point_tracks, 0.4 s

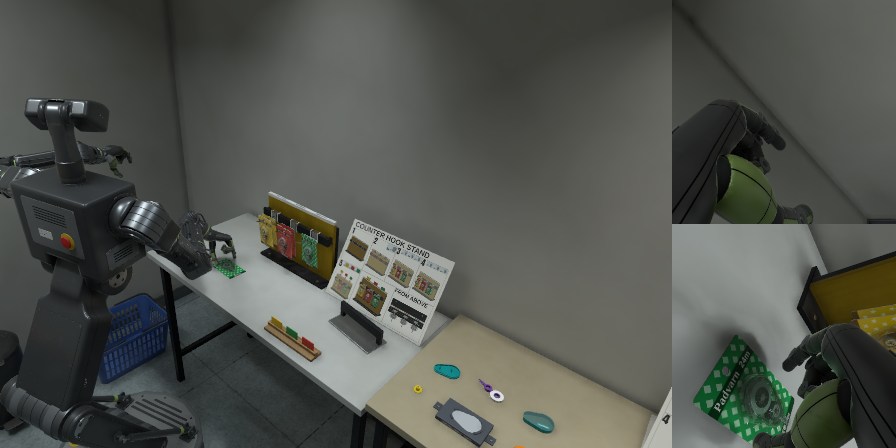R -443 141 1861, 25 95 18, 69 -31 66, 43, tips 15 7 124, 15 87 126, 6 43 75, -10 40 66, -21 39 60. L -823 -220 1806, 10 54 84, -27 83 -50, 38, tips 15 -10 124, 15 -83 126, 6 -44 74, -10 -41 66, -21 -39 59. Base. Camera 1829, 5 -88 -47
0: (216.0, 229.7, 1.839)
1: (218.1, 260.9, 1.840)
2: (231.4, 255.3, 1.882)
3: (0.015, 0.007, 0.124)
4: (0.015, 0.087, 0.126)
5: (0.006, 0.043, 0.075)
6: (-0.010, 0.040, 0.066)
7: (-0.021, 0.039, 0.060)
10: (108.4, 145.9, 1.706)
11: (120.3, 172.4, 1.792)
12: (127.7, 161.1, 1.821)
13: (0.015, -0.010, 0.124)
14: (0.015, -0.083, 0.126)
15: (0.006, -0.044, 0.074)
16: (-0.010, -0.041, 0.066)
17: (-0.021, -0.039, 0.059)
base: (0.000, 0.000, 0.000)

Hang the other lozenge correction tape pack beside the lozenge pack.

0: (216.1, 234.2, 1.849)
1: (218.3, 265.2, 1.850)
2: (231.5, 259.5, 1.891)
5: (0.006, 0.043, 0.074)
7: (-0.021, 0.039, 0.059)
10: (108.4, 145.8, 1.706)
11: (120.3, 172.4, 1.792)
12: (127.6, 161.0, 1.821)
